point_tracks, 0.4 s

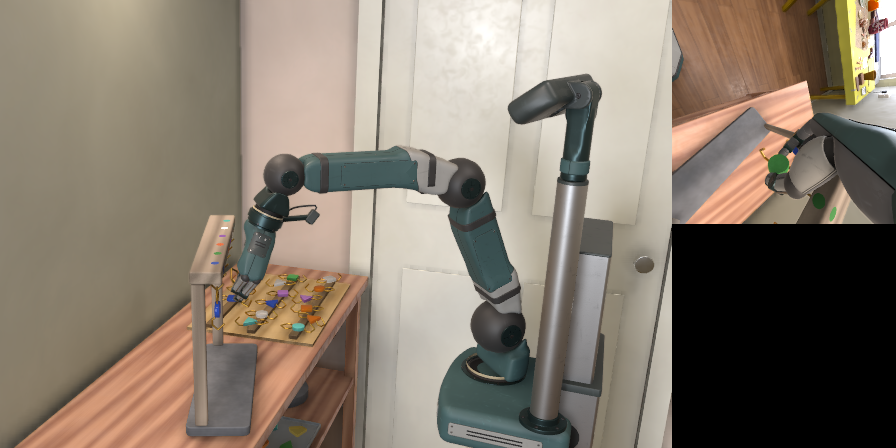R -180 120 1404, -42 59 69, -13 71 -69, 16, tips 15 25 124, 15 67 125, 7 44 69. Base. Camera 798, 3 -95 -30
0: (261.9, 251.0, 1.321)
1: (241.9, 279.5, 1.416)
2: (237.7, 294.1, 1.392)
3: (0.015, 0.025, 0.124)
4: (0.015, 0.067, 0.125)
5: (0.007, 0.044, 0.069)
base: (0.000, 0.000, 0.000)

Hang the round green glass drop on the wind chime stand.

0: (254.4, 253.6, 1.325)
1: (229.9, 283.2, 1.414)
2: (227.1, 291.6, 1.399)
3: (0.016, 0.029, 0.123)
4: (0.015, 0.064, 0.124)
5: (0.006, 0.044, 0.069)
